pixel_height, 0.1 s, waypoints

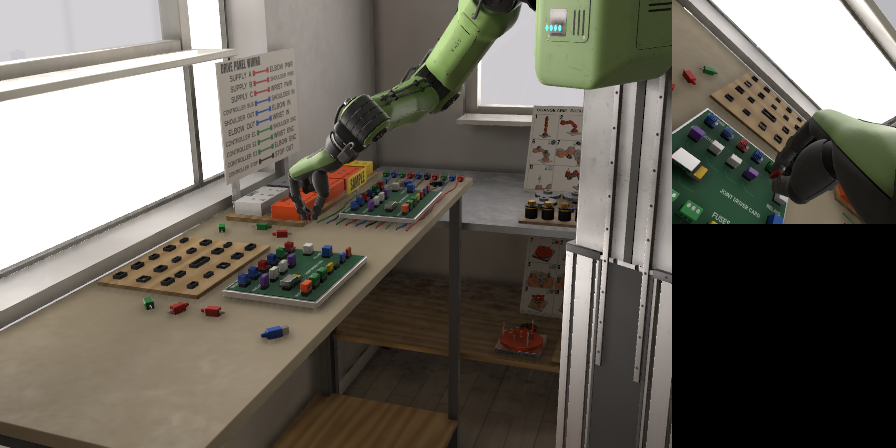R -66 413 1398, -4 98 17, -92 -10 39, 0, tips 15 38 124, 23 53 126, 6 53 125, -10 43 56. Base. Camera 545, -1 30 95, 100 4 0

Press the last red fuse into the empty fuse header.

R331206141498500498499t502517494i498492497m500492496r500500500 B500500500
